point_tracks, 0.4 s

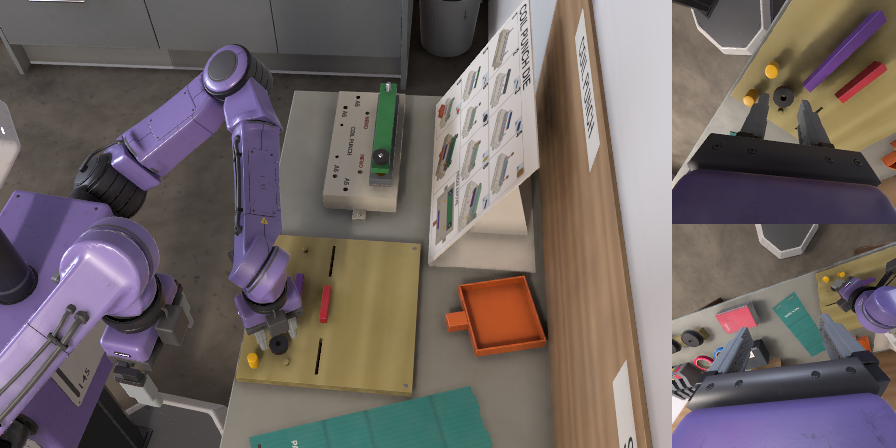R -205 159 881, 6 57 82, 23 -80 55, 94. L -100 184 1231, 5 59 81, 92 -35 20, 41. Base. Camera 1148, -6 -59 -81
0: (135.7, 307.7, 0.784)
1: (146.2, 400.3, 0.850)
2: (180.5, 314.4, 0.913)
10: (266.3, 296.6, 1.134)
11: (292.4, 326.1, 1.237)
12: (258.2, 340.0, 1.225)
base: (0.000, 0.000, 0.000)

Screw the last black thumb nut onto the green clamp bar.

0: (135.7, 307.3, 0.784)
1: (146.2, 400.0, 0.850)
2: (180.5, 314.1, 0.913)
10: (267.4, 303.4, 1.151)
11: (293.0, 331.9, 1.254)
12: (259.4, 345.6, 1.242)
